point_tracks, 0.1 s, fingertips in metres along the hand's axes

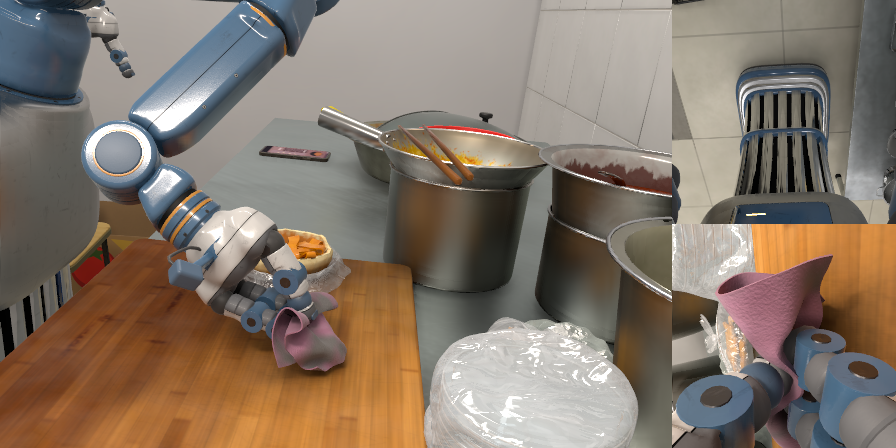R -43 83 596, 76 65 -2, -59 70 42, 0, tips 0 -7 117, 16 9 120, -16 10 120. L -497 -325 1240, -8 94 34, 99 10 -5, 115, tips 0 72 116, 15 -71 117, -15 -71 117. Camera 360, 8 -94 -34
0: (198.7, 227.6, 0.598)
1: (296.7, 300.4, 0.592)
2: (285.4, 313.4, 0.600)
3 thumb: (0.000, -0.007, 0.117)
4 index: (0.016, 0.009, 0.120)
5 middle: (-0.016, 0.010, 0.120)
10: (88.4, 2.1, 1.200)
11: (124.1, 67.1, 1.237)
12: (59.9, 61.5, 1.243)
13 thumb: (0.000, 0.072, 0.116)
14 index: (0.015, -0.071, 0.117)
15 middle: (-0.015, -0.071, 0.117)

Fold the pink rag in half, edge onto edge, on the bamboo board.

0: (194.4, 228.5, 0.598)
1: (291.6, 302.0, 0.593)
2: (280.3, 314.9, 0.601)
3 thumb: (0.000, 0.003, 0.111)
4 index: (0.015, 0.003, 0.117)
5 middle: (-0.015, 0.002, 0.117)
10: (88.4, 2.0, 1.199)
11: (124.1, 67.0, 1.236)
12: (60.0, 61.4, 1.243)
